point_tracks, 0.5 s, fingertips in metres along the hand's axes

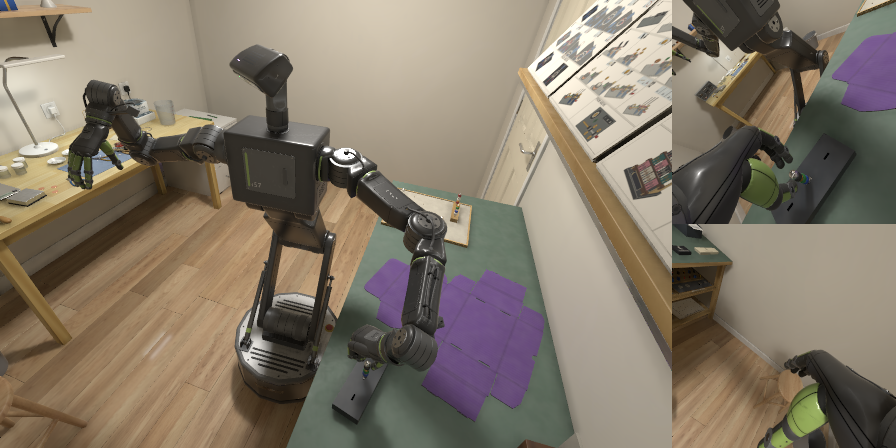R -665 -140 939, -6 80 60, -25 57 -78, 96, tips 15 -12 123, 21 106 124, 4 106 125, -13 107 122, -28 104 102. L 78 323 786, -6 80 60, 62 50 -60, 23, tips 14 -28 125, 24 -65 126, 6 -66 125, -10 -40 66, -21 -39 59. Base. Camera 835, 6 -80 -60
0: (86.3, 134.0, 0.866)
1: (118.4, 165.4, 0.984)
2: (85.7, 183.9, 0.893)
3 thumb: (0.015, -0.012, 0.123)
4 index: (0.021, 0.106, 0.124)
5 middle: (0.004, 0.106, 0.125)
6 ring: (-0.013, 0.107, 0.122)
7 little: (-0.028, 0.104, 0.102)
10: (374.1, 327.4, 0.714)
11: (373.8, 364.6, 0.773)
12: (361.5, 351.2, 0.799)
13 thumb: (0.014, -0.028, 0.125)
14 index: (0.024, -0.065, 0.126)
15 middle: (0.006, -0.066, 0.125)
16 ring: (-0.010, -0.040, 0.066)
17 little: (-0.021, -0.039, 0.059)
base: (0.000, 0.000, 0.000)

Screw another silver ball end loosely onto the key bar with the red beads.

0: (86.3, 133.9, 0.867)
1: (118.4, 165.4, 0.984)
2: (85.8, 183.8, 0.894)
10: (376.7, 315.5, 0.690)
11: (376.2, 354.7, 0.749)
12: (363.5, 341.2, 0.775)
13 thumb: (0.014, -0.027, 0.125)
14 index: (0.024, -0.066, 0.126)
15 middle: (0.006, -0.066, 0.126)
16 ring: (-0.010, -0.040, 0.065)
17 little: (-0.021, -0.040, 0.058)
